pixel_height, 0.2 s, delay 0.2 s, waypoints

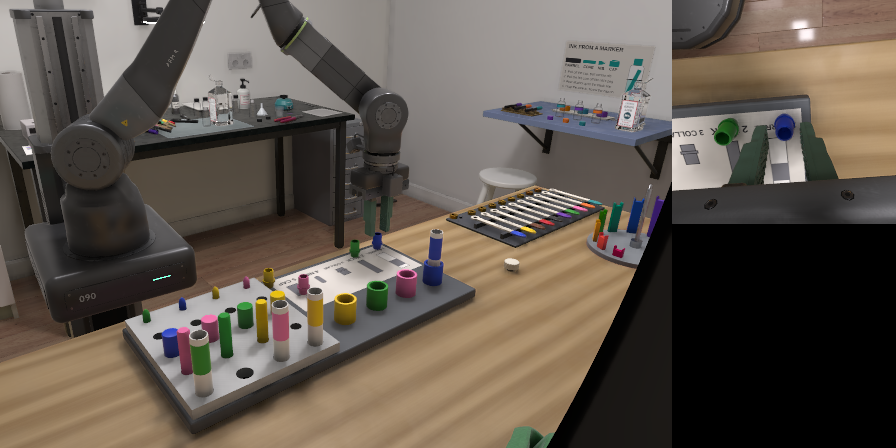R 86 399 943, -1 100 0, 79 0 62, 28. Camera 464, 0 39 92, 100 -1 0

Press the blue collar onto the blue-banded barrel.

R376234048500501500500
